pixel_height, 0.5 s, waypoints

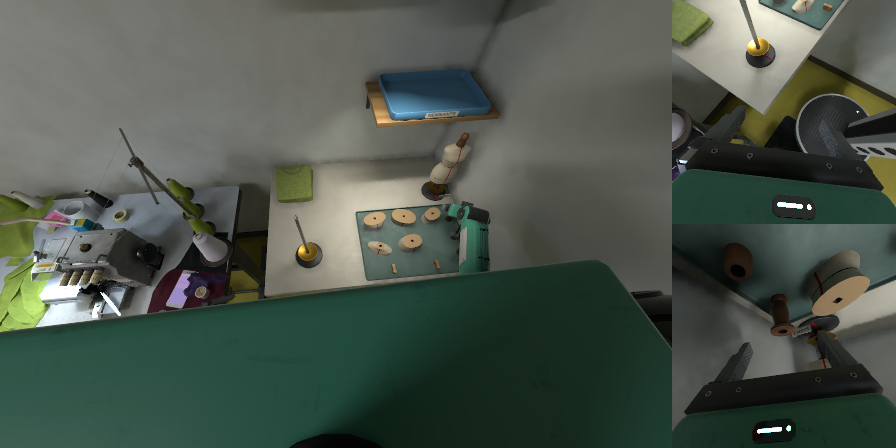R 509 823 533, 22 74 63, -94 -1 34, 97. L -293 710 95, 49 74 46, 53 16 -83, 110. Base. Camera 916, -1 87 50, 100 1 0

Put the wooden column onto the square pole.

R452213053500500500451 L237315206 B500500500
